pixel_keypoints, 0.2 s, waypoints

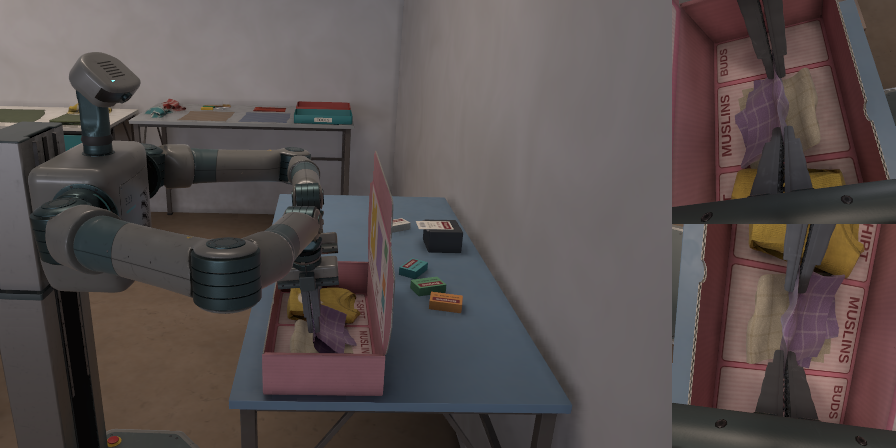R -49 227 1332, 7 88 47, 100 -8 -1, 3. L -50 190 1427, 7 99 -15, -100 8 2, 3. Base. Camera 752, 3 -94 -34

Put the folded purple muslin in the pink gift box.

R477570495479638495486637495 L480531496480606496487605496 B500500500
